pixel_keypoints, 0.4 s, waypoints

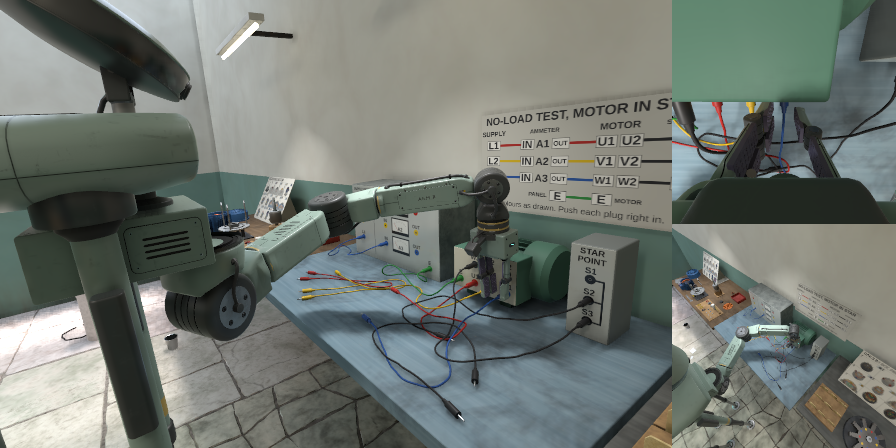R 369 151 809, 17 95 28, 52 15 -84, 26. Base. Camera 437, -8 -97 -23

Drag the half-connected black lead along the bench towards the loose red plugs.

R641509470637580472651590465 B500500500
